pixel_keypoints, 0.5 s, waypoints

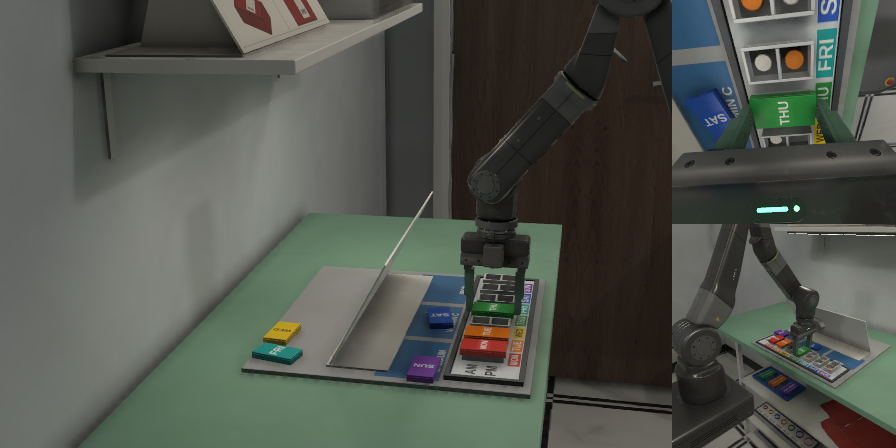R 267 137 1601, 0 97 22, 97 5 -25, 69. Base. Camera 645, -3 -96 -29

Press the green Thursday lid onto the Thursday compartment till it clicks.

R658517500626616501685623499 B500500500
